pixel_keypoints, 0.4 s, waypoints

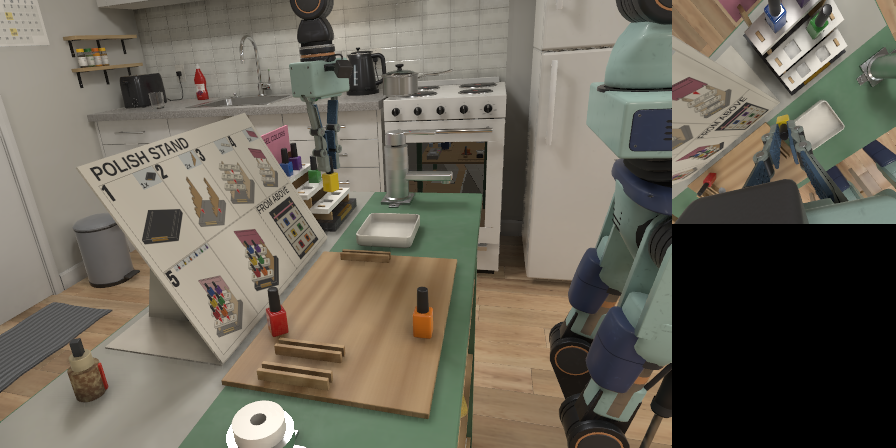R -15 -125 909, 9 93 35, 67 -32 67, 14. Base. Camera 376, -8 -93 -35

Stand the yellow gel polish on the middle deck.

R466303590468393586475388585 B500500500
